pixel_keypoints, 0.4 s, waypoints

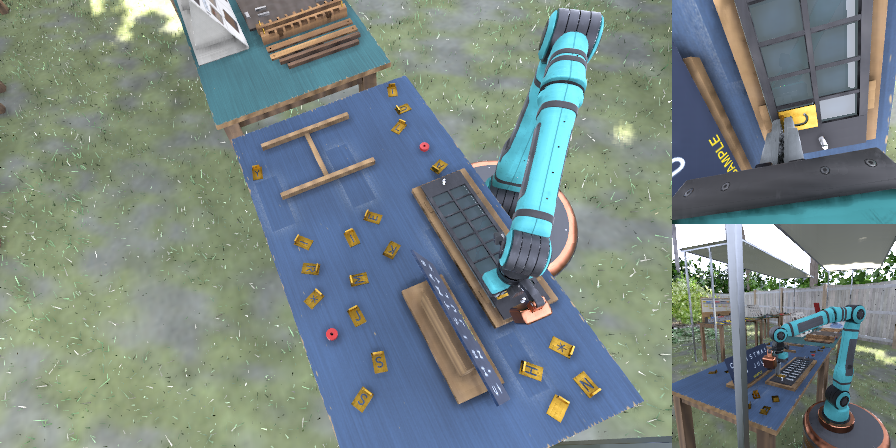R 408 168 1027, 10 49 87, 93 -37 10, 3. Base. Camera 1918, -10 -48 -87

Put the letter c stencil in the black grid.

R672573508657602508662597507 B500500500
